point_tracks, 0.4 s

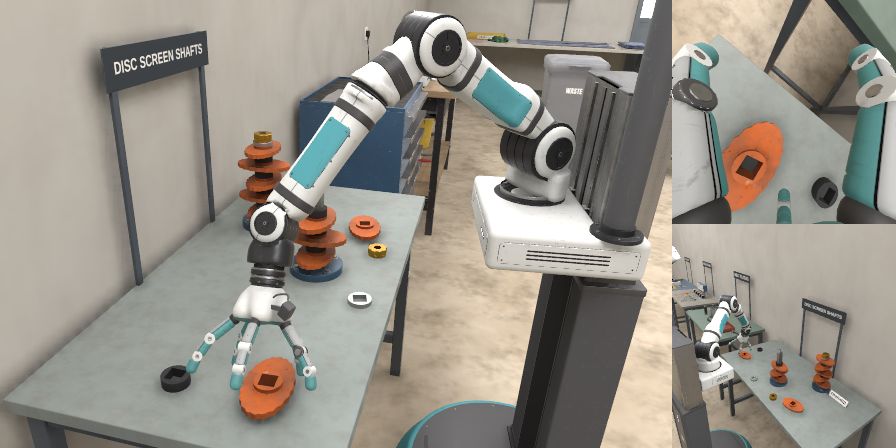R -134 252 918, -11 99 -10, -89 -6 45, 158, tips 0 -104 138, 98 -32 139, 61 84 138, -61 84 138, -98 -32 138. Base. Camera 703, 2 -91 -41
0: (263.6, 302.3, 0.931)
1: (300.8, 384.7, 0.879)
2: (212.0, 365.5, 0.958)
3: (0.000, -0.104, 0.138)
4: (0.098, -0.032, 0.139)
5: (0.061, 0.084, 0.138)
6: (-0.061, 0.084, 0.138)
7: (-0.098, -0.032, 0.138)
base: (0.000, 0.000, 0.000)

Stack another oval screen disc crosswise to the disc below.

0: (263.5, 319.2, 0.945)
1: (300.0, 401.4, 0.891)
2: (213.1, 381.2, 0.973)
3: (0.000, -0.102, 0.139)
4: (0.096, -0.032, 0.140)
5: (0.060, 0.082, 0.139)
6: (-0.059, 0.081, 0.140)
7: (-0.098, -0.032, 0.139)
